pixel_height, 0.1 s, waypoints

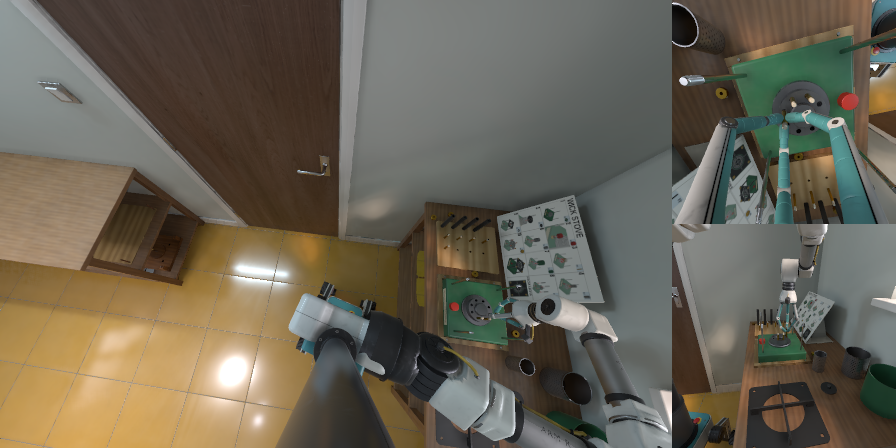R 616 1003 23, 0 100 0, -63 0 77, 5, tips 0 -8 199, 8 5 199, -8 5 199. Base. Camera 1138, -1 93 37, 100 1 0

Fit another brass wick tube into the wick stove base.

R493314115500500500495t500507498i490494496m511495496 B500500500
